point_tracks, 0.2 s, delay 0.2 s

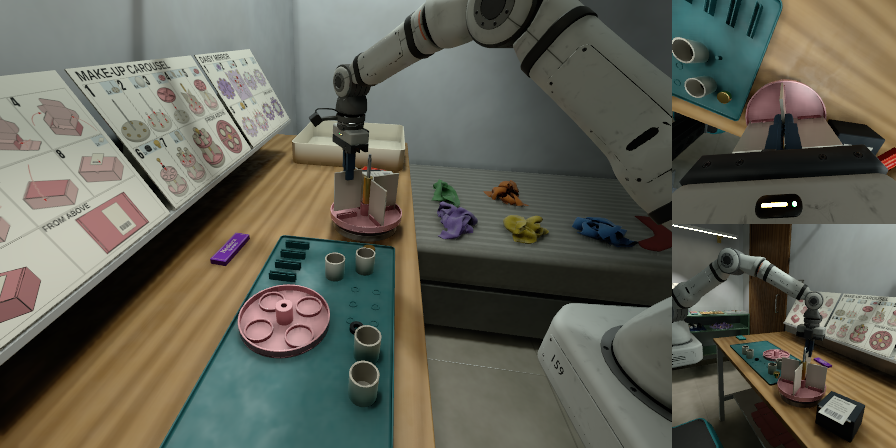R 32 -128 870, -2 87 49, -39 -46 80, 3. Camera 483, 2 -87 -50
0: (349.3, 126.5, 0.810)
1: (349.3, 175.0, 0.861)
2: (345.6, 172.0, 0.879)

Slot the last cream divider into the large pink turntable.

0: (349.4, 128.8, 0.813)
1: (349.1, 176.8, 0.864)
2: (345.9, 174.1, 0.880)
